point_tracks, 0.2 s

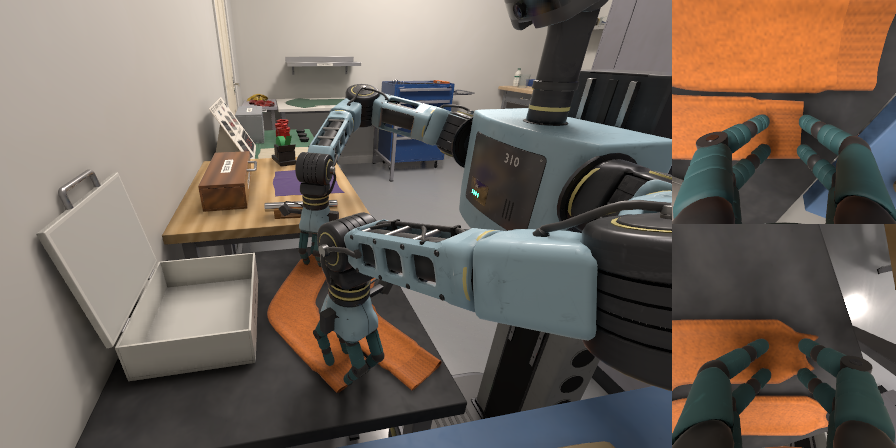R -46 77 831, 0 89 45, 29 -43 85, 30, tips 19 -23 131, 19 23 131, -19 23 131, -19 -23 131. L 19 220 545, 0 89 45, 64 34 -68, 30, tips 19 23 131, 19 -23 131, -19 -23 131, -19 23 131. Base. Camera 1267, 0 -89 -45
0: (315.0, 209.8, 0.777)
1: (312.7, 259.7, 0.810)
2: (319.6, 249.3, 0.852)
3: (0.019, -0.023, 0.131)
4: (0.019, 0.023, 0.131)
5: (-0.019, 0.023, 0.131)
6: (-0.019, -0.023, 0.131)
10: (347.9, 300.9, 0.492)
11: (357.3, 369.7, 0.529)
12: (336.7, 350.7, 0.562)
13: (0.019, 0.023, 0.131)
14: (0.019, -0.023, 0.131)
15: (-0.019, -0.023, 0.131)
16: (-0.019, 0.023, 0.131)
base: (0.000, 0.000, 0.000)

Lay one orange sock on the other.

0: (315.3, 211.5, 0.779)
1: (312.9, 261.2, 0.812)
2: (319.8, 250.7, 0.855)
3: (0.019, -0.024, 0.131)
4: (0.019, 0.024, 0.132)
5: (-0.019, 0.024, 0.132)
6: (-0.019, -0.023, 0.132)
10: (347.9, 303.5, 0.493)
11: (357.3, 371.9, 0.530)
12: (336.8, 352.8, 0.564)
14: (0.019, -0.023, 0.132)
15: (-0.019, -0.023, 0.132)
16: (-0.019, 0.023, 0.132)
